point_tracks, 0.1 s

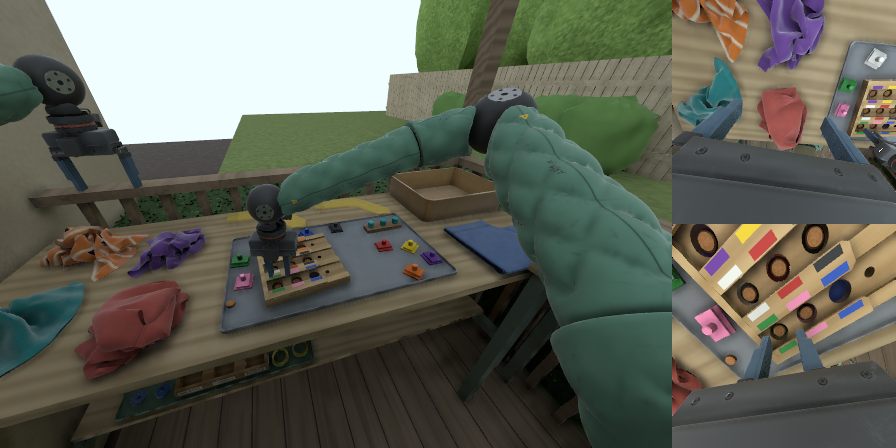R -155 131 615, 0 85 53, 100 0 0, 34. L -551 -97 544, 0 85 53, 99 -8 14, 110. Camera 1314, 0 -85 -53
0: (272.1, 234.9, 0.551)
1: (268.6, 270.8, 0.615)
2: (288.3, 270.8, 0.615)
10: (78.1, 130.2, 0.481)
11: (137.6, 181.5, 0.553)
12: (77.3, 184.5, 0.535)

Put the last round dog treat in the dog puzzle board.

0: (264.3, 236.3, 0.545)
1: (262.2, 271.2, 0.613)
2: (281.1, 273.6, 0.605)
10: (78.1, 130.2, 0.480)
11: (137.5, 181.5, 0.553)
12: (77.2, 184.5, 0.535)
